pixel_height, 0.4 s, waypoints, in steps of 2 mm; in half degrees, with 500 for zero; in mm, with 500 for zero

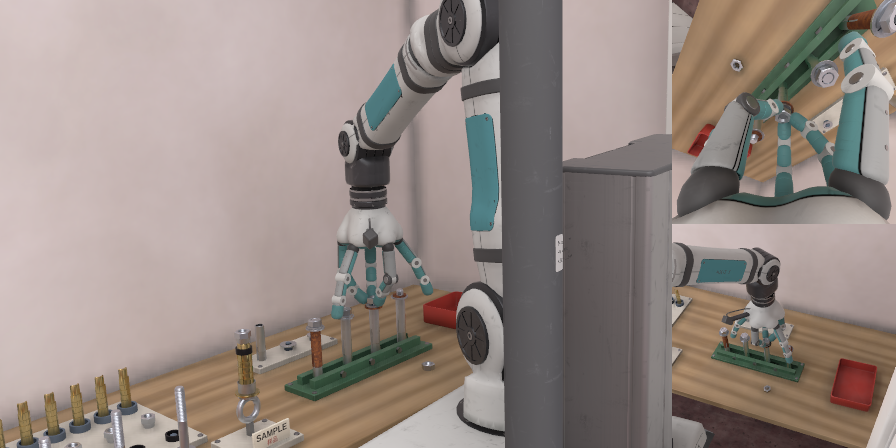R 38 402 1340, -1 100 0, -57 0 82, 15, tips 0 -15 146, 89 -29 145, 8 12 146, -9 13 146, -91 -30 145. Camera 1337, -1 20 98, 100 5 0

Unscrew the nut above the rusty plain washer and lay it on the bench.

R372295468501401499485t500510495i501499500m496493496r506490494l500500500
